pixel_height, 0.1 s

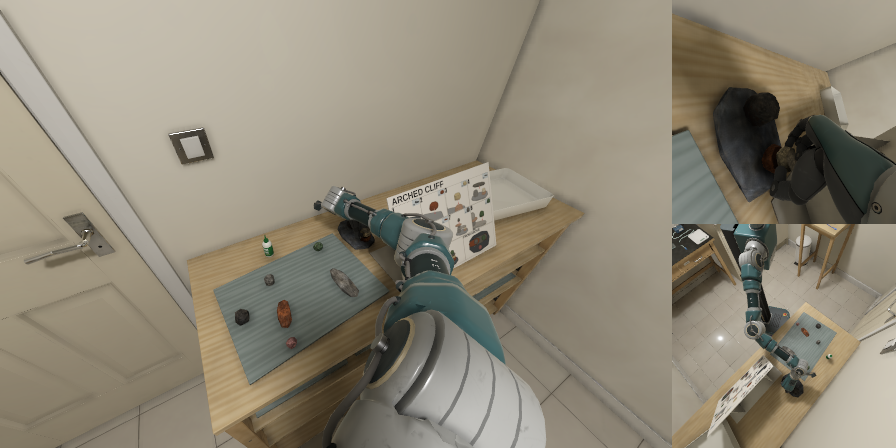R 106 638 665, 32 92 -21, 54 1 84, 17, tips 17 24 107, 17 68 108, 6 45 63, -10 43 56, -22 41 51. Base. Head -57 41. Camera 671, 0 66 75, 100 0 0

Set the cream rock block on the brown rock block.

R364234030500500500485t500504498i500494498m500500500r500500500l501499501 B500500500 E501500
